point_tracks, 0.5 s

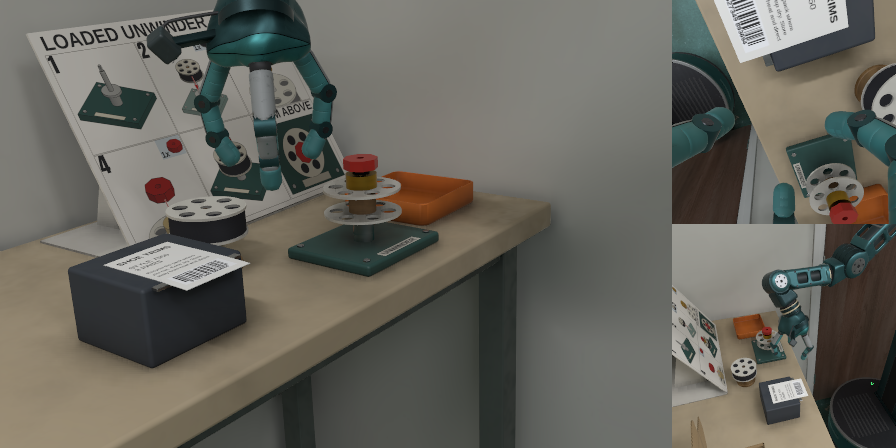R -61 -65 828, 7 91 41, -7 -40 91, 75, tips 0 -50 153, 38 22 153, -38 22 153. Base. Camera 346, -5 -95 -30
0: (256.4, 25.2, 0.779)
1: (269.9, 171.1, 0.785)
2: (269.4, 137.2, 0.872)
3: (0.000, -0.050, 0.153)
4: (0.038, 0.022, 0.153)
5: (-0.038, 0.022, 0.153)
base: (0.000, 0.000, 0.000)

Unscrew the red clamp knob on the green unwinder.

0: (305.7, -7.7, 0.870)
1: (306.0, 122.0, 0.887)
2: (331.2, 95.5, 0.957)
3: (0.000, -0.041, 0.153)
4: (0.035, 0.020, 0.153)
5: (-0.035, 0.020, 0.153)
